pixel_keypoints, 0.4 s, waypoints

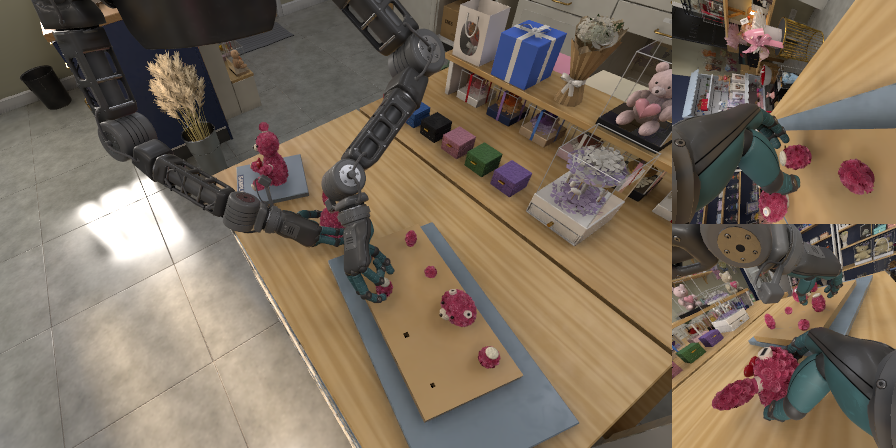R -11 -1 894, 67 -9 74, 65 54 -53, 75, tips 17 6 125, 25 95 125, 6 97 125, -10 43 55. L 96 119 730, 69 64 35, 40 -73 55, 50, tips 15 -14 124, 24 -79 125, 6 -79 125, -10 -40 66. Base. Camera 729, -9 -62 -78

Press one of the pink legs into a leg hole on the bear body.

R459506503485486499505512508t502554484i497470498m500470496r500500500 L506537515550572512540610517t500501500i500501500m500500500r500500500 B500500500
